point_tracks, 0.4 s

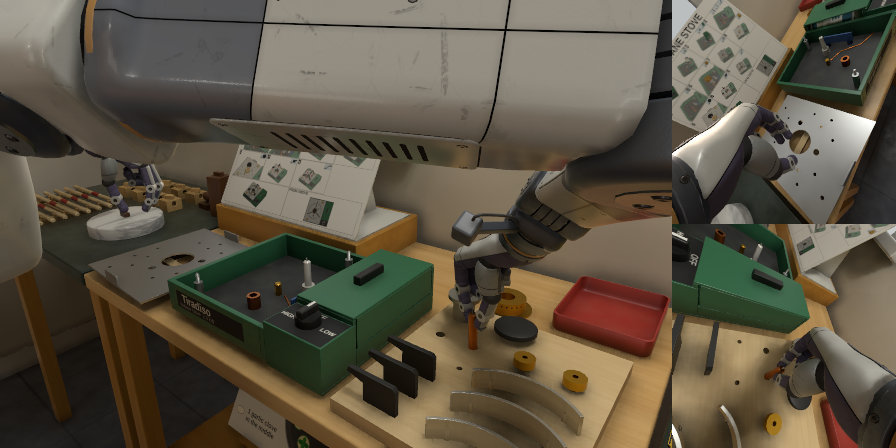R 188 124 632, 3 94 34, -34 -31 89, 0, tips 15 37 124, 17 57 126, 6 44 69, -10 40 61, -21 40 55. L -374 -36 877, 4 94 34, -97 12 -22, 24, tips 15 -27 124, 24 -66 125, 7 -67 125, -10 -40 66, -21 -39 59. Base. Camera 1186, -3 -94 -34
0: (481.5, 232.2, 0.592)
1: (479.4, 319.3, 0.624)
2: (470.4, 312.1, 0.641)
3: (0.015, 0.037, 0.124)
4: (0.017, 0.057, 0.126)
5: (0.006, 0.044, 0.069)
6: (-0.010, 0.040, 0.061)
7: (-0.021, 0.040, 0.055)
10: (121.7, 139.1, 0.836)
11: (121.3, 204.9, 0.872)
12: (146.5, 202.3, 0.882)
13: (0.015, -0.027, 0.124)
14: (0.024, -0.066, 0.125)
15: (0.007, -0.067, 0.125)
16: (-0.010, -0.040, 0.066)
17: (-0.021, -0.039, 0.059)
base: (0.000, 0.000, 0.000)

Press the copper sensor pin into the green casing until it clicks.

0: (476.0, 164.7, 0.567)
1: (474.3, 259.0, 0.599)
2: (465.0, 253.1, 0.617)
3: (0.017, 0.054, 0.118)
4: (0.019, 0.039, 0.119)
5: (0.006, 0.044, 0.065)
6: (-0.010, 0.041, 0.057)
7: (-0.021, 0.041, 0.053)
10: (121.6, 139.1, 0.837)
11: (121.2, 204.9, 0.873)
12: (146.4, 202.3, 0.882)
13: (0.015, -0.027, 0.125)
14: (0.024, -0.066, 0.126)
